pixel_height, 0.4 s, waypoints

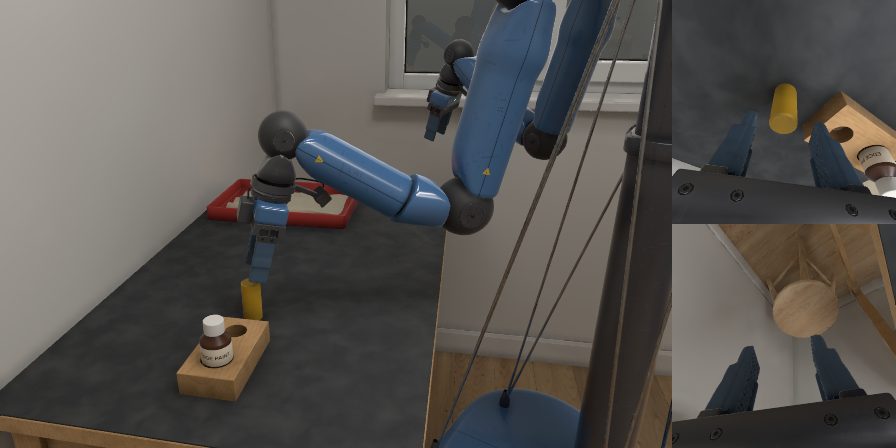R 269 394 1590, -19 95 23, -58 8 -81, 54. L -138 434 861, -24 97 -5, 21 0 -98, 55. Base. Camera 531, -1 39 92, 100 2 0

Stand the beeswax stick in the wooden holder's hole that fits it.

R434131137 L251287058 B500500500
